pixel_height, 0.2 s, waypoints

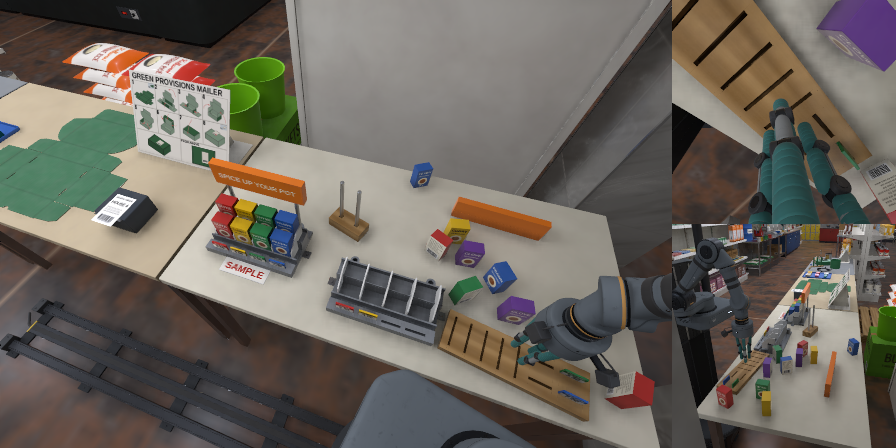R 435 733 174, -1 100 0, 43 0 90, 28. Base. Camera 817, 0 81 59, 100 0 0

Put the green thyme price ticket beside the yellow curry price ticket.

R548358079500499499500 B500500500
